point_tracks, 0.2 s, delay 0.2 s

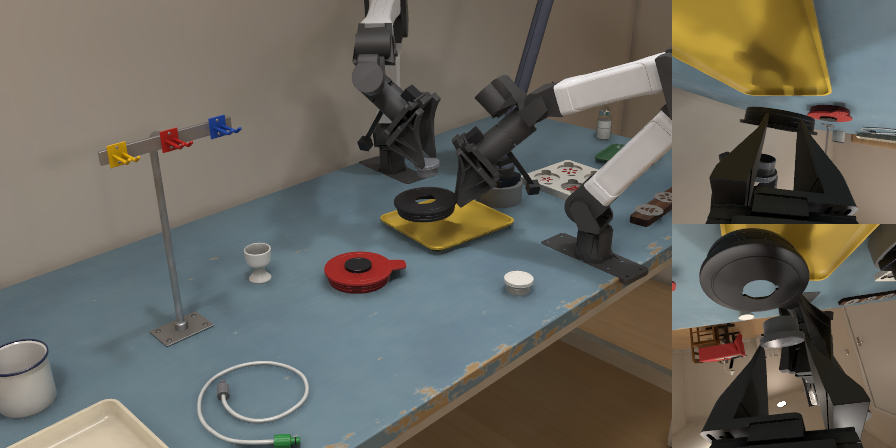R 173 -127 1475, 72 69 -9, 51 -44 74, 49. L 248 -51 1491, -73 61 31, -2 44 -90, 36. Camera 1489, -5 -90 -43
0: (379.5, 115.5, 1.485)
1: (416.5, 164.1, 1.449)
2: (431.4, 151.0, 1.500)
10: (509.7, 158.1, 1.454)
11: (462.9, 202.9, 1.466)
12: (459.0, 191.3, 1.516)

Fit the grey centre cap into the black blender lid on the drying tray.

0: (381.2, 116.3, 1.484)
1: (420.0, 163.2, 1.450)
2: (432.4, 152.4, 1.495)
10: (509.6, 157.8, 1.455)
11: (462.1, 201.2, 1.473)
12: (459.4, 191.7, 1.514)
